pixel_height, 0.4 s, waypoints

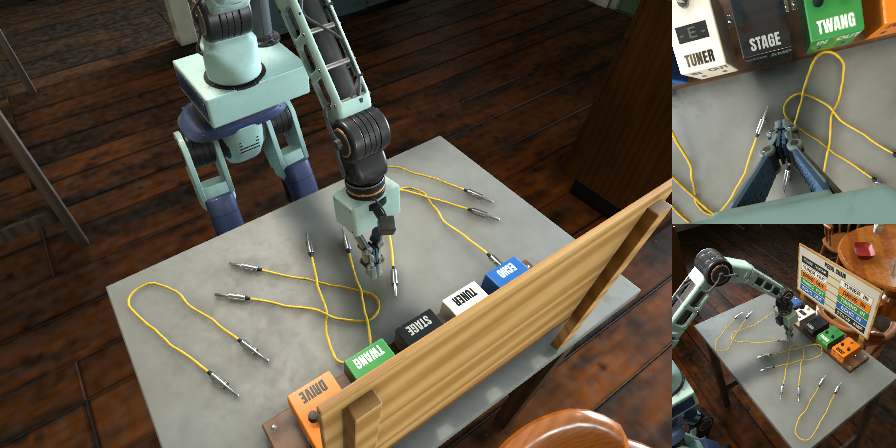R 53 685 499, 10 99 -14, -82 0 -58, 0. Base. Camera 769, -2 75 66, 100 2 0

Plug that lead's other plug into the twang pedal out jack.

R378253105500520500534 B500500500
